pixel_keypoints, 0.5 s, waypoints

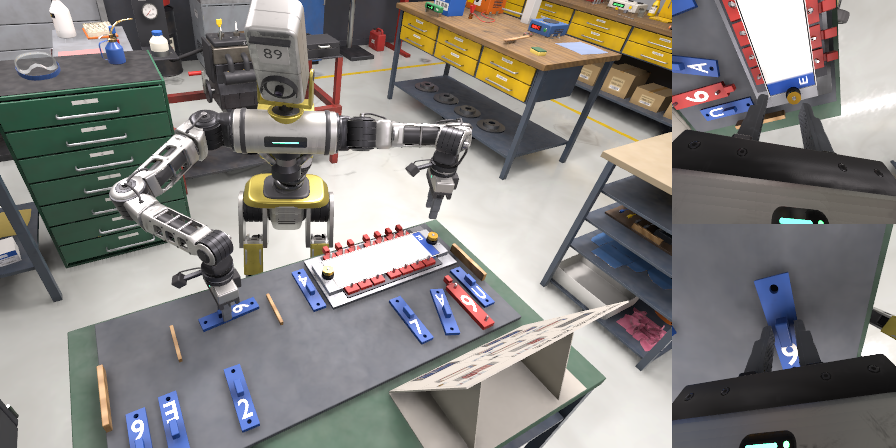R -272 211 1014, -7 77 63, -54 -56 62, 26. L 263 -41 1148, -7 77 63, 1 -64 77, 40. Base. Camera 860, 7 -77 -63

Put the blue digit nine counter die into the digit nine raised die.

R383569492390626501387617485 B500500500
